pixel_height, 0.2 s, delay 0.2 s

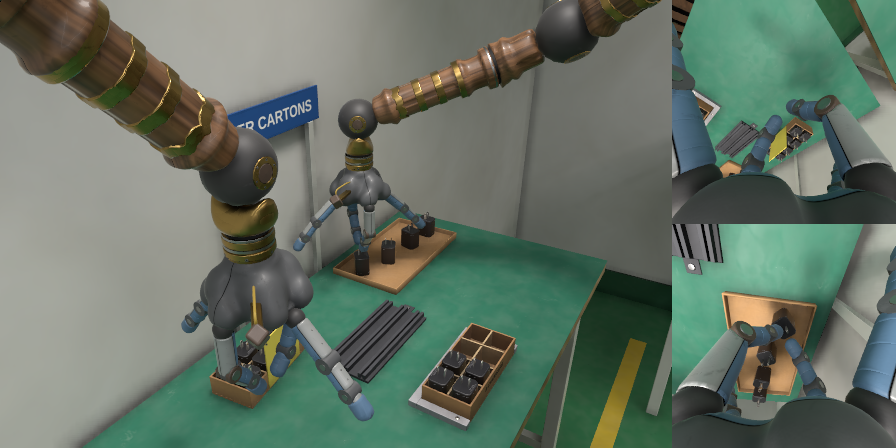R 33 597 1100, 0 100 0, -30 0 96, 12, tips 0 -16 179, 145 0 158, 0 16 179, -145 0 158. L -106 483 546, 1 100 1, -58 2 -81, 16, tips 0 18 179, 146 0 158, 0 -17 179, -146 0 157. Camera 682, -2 45 89, 100 4 0

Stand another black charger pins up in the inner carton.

R360247069500500500488t500508500i500500500m500493500r500500501 L267372199500500500499t500500500i499500500m500499499r501500501
